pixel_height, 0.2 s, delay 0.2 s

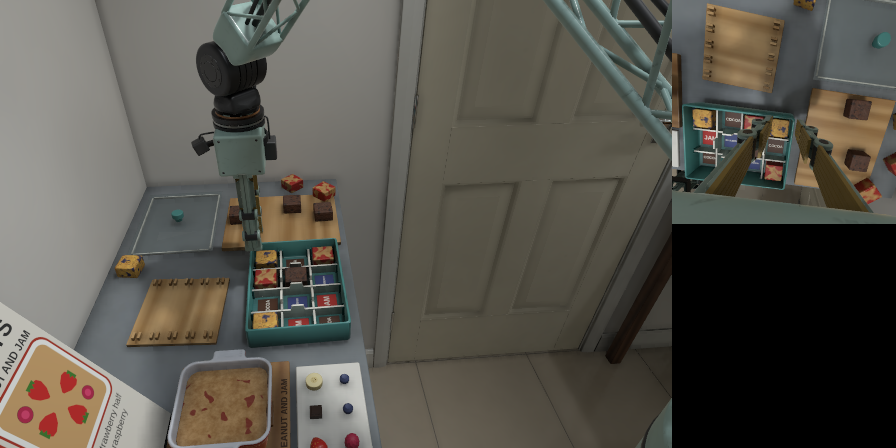R -167 582 763, 0 100 -1, -10 1 100, 47. Camera 677, 0 59 81, 100 0 0

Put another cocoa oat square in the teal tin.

R241207090502502500500
